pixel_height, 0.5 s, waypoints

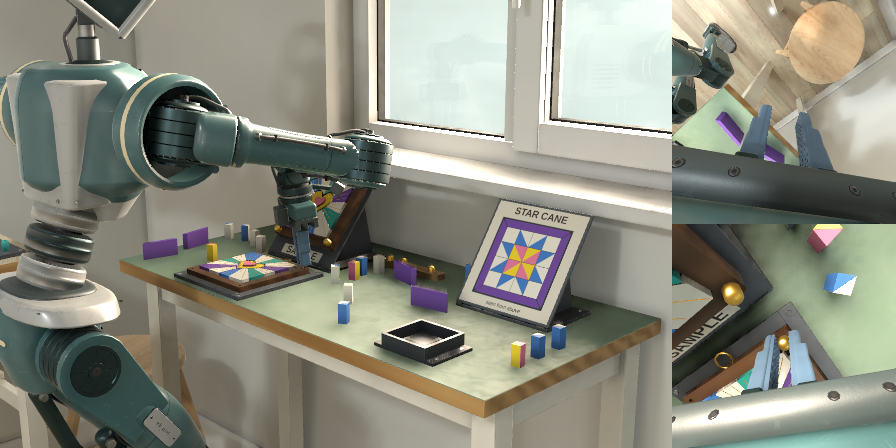R -73 534 1830, 10 100 3, 34 -1 -94, 13. L -494 417 2097, 1 100 -1, 18 1 98, 28. Base. Camera 572, 0 25 97, 100 2 0

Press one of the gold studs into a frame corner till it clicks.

R303259034500500500487 L116176155 B499500500
